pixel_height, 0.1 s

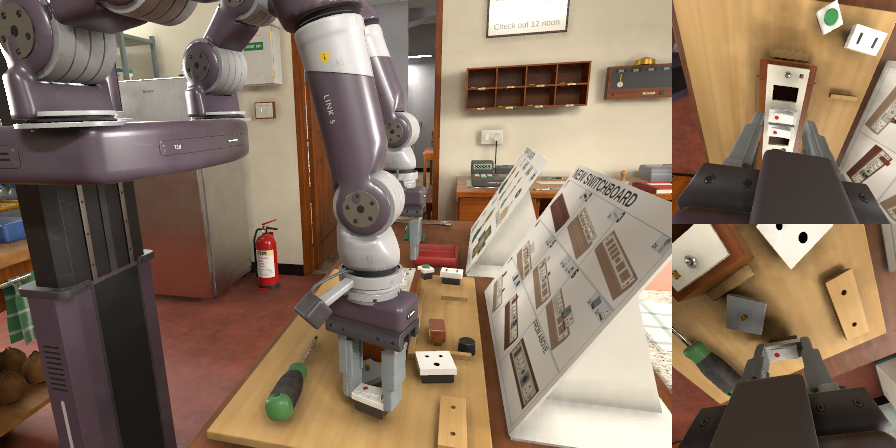R 32 311 442, 0 100 0, 83 0 -56, 43. L 109 250 777, 0 100 0, 94 0 -33, 52. Base. Camera 363, -1 24 97, 100 3 0

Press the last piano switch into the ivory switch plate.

R372354088501498500490 L406250101500532500496 B500500500
